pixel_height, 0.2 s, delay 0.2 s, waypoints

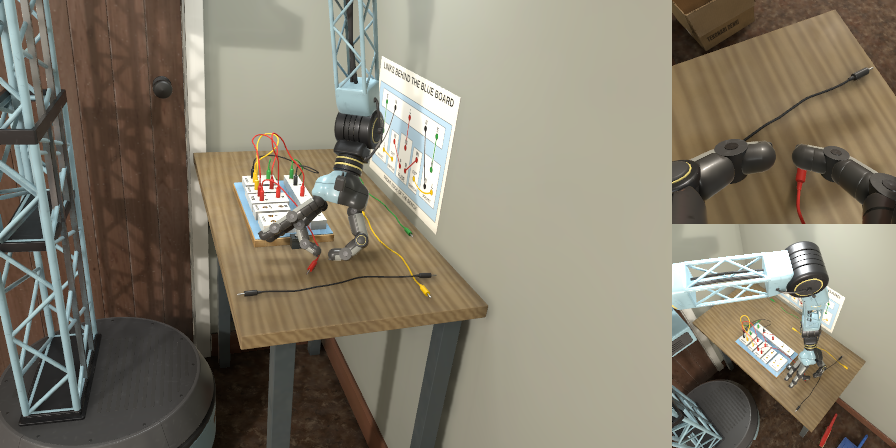R 21 568 997, -20 83 -53, -97 -9 22, 14, tips 0 -20 158, 30 123 159, 0 17 160, -30 125 157. Camera 616, 4 44 90, 100 -8 0

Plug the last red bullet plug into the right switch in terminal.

R321262030479443505501t500500500i500503497m500500499r500500500
